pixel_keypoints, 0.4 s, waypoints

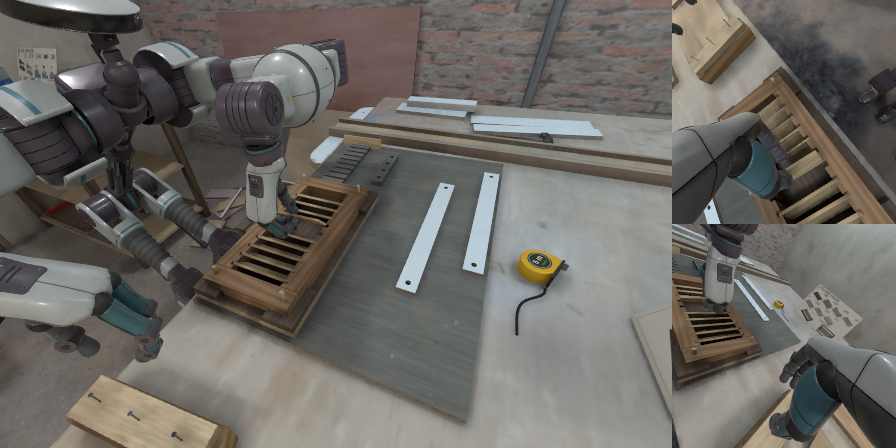R -275 148 386, 8 76 65, 99 -11 1, 53, tips 21 21 153, 30 94 155, 6 95 155. L -101 -23 681, 39 24 89, 29 -95 13, 0, tips 21 -49 153, 29 -69 154, 6 -70 154. Base. Camera 525, -8 -76 -65

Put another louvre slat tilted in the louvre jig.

R218581502251678502312667502t500500500i500500500 L422462515456481513454489515t502479492i500515494m500507497 B499500500
